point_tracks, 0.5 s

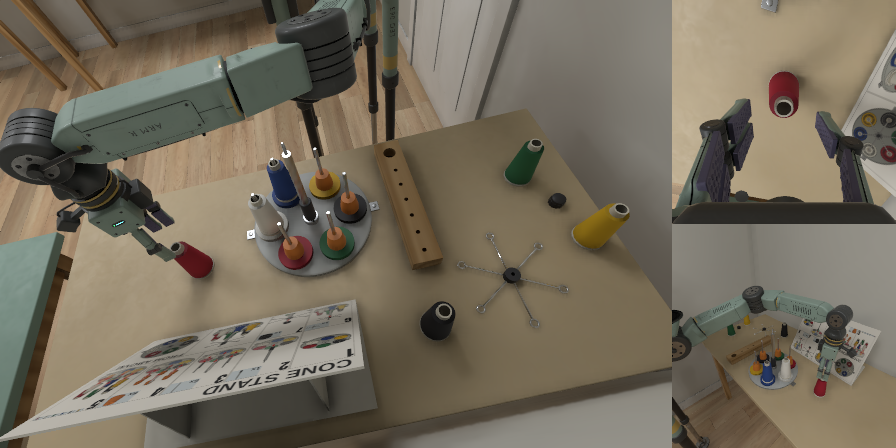R -324 26 604, 13 48 87, 43 76 -49, 65. Base. Camera 646, -13 -48 -87
0: (115.0, 202.1, 0.500)
1: (157.7, 219.6, 0.625)
2: (165.3, 255.0, 0.583)
base: (0.000, 0.000, 0.000)

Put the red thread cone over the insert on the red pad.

0: (139.1, 220.2, 0.549)
1: (174.1, 233.0, 0.674)
2: (182.3, 266.6, 0.632)
